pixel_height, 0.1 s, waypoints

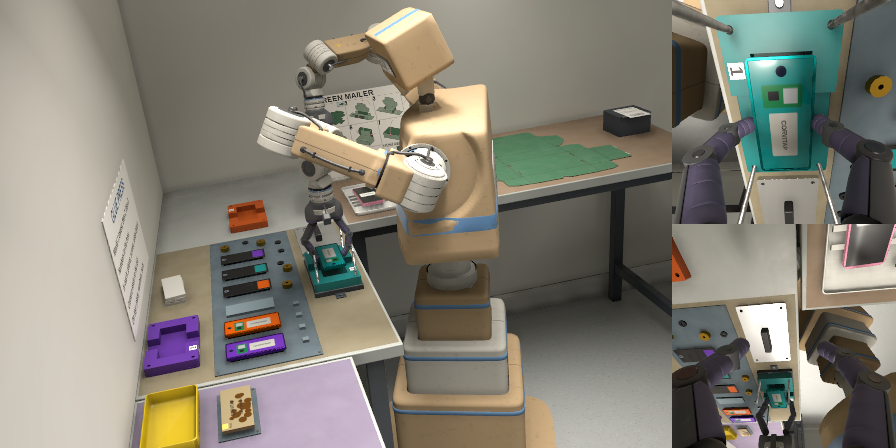R -119 626 1966, 1 97 -24, 100 0 5, 68, tips 0 -43 146, 0 42 147. L -110 751 1598, 0 100 0, -98 0 -18, 54, tips 0 35 146, 0 -35 146. Base. Camera 810, -5 39 92, 99 12 0

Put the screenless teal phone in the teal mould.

R321159185500499501501t500500500i500500500 L329256050500500500485t500491499i500514497 B500500500
